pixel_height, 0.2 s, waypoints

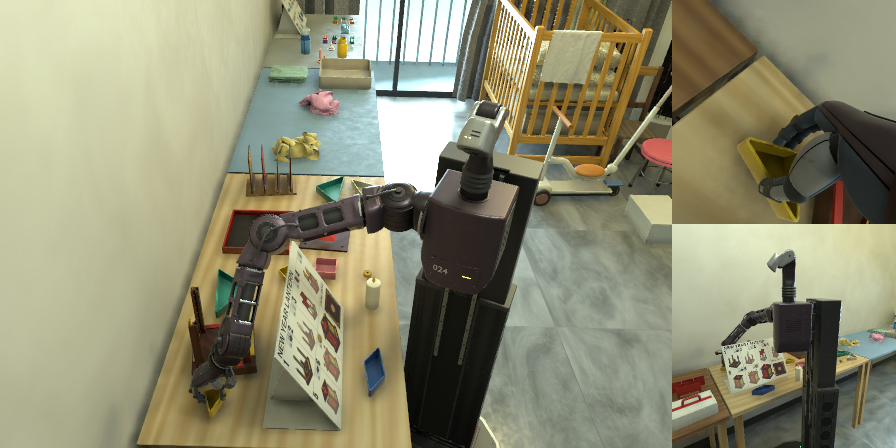R -286 1177 868, 14 99 0, -99 14 1, 35, tips 13 13 105, 20 57 106, 5 64 105, -8 33 52, -18 33 46. Base. Camera 1226, 1 59 81, 100 -2 0

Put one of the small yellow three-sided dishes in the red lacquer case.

R208385092500490500485t501513498i499492498m500494498r500500499l500500499 B500500500
